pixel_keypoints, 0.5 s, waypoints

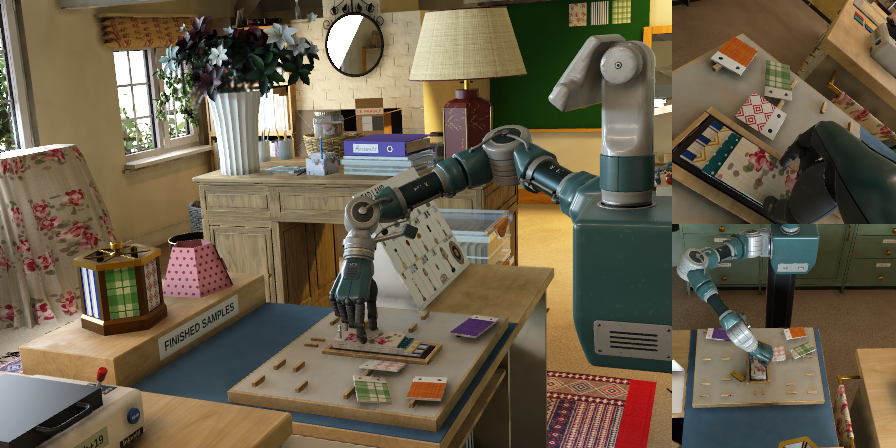R 60 205 1567, 17 94 30, -37 34 -86, 25, tips 16 17 124, 15 70 125, 6 44 67, -10 42 58, -22 40 54. Camera 597, -6 -98 -21

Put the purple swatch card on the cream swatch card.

R520573500535648503525669497t499493500i500512500m500500508r500498508l501499506
